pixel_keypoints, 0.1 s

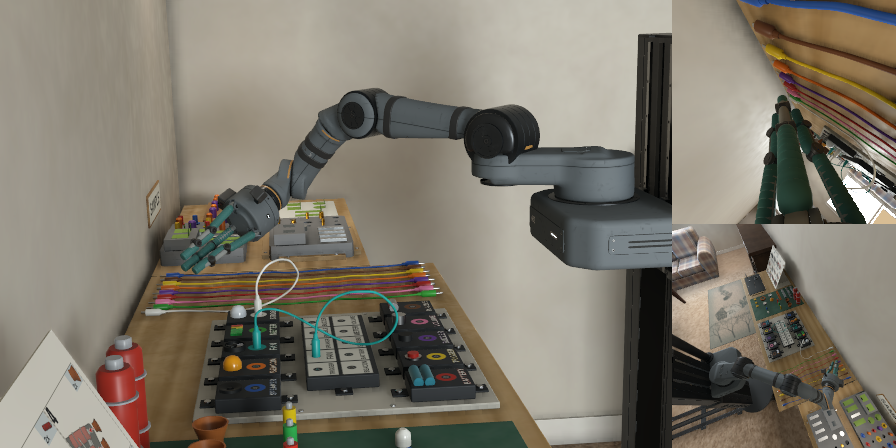R -273 72 1853, -63 55 -55, 32 83 46, 23. Camera 515, -3 -98 -21

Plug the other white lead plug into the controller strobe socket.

R402513477348550484358579484
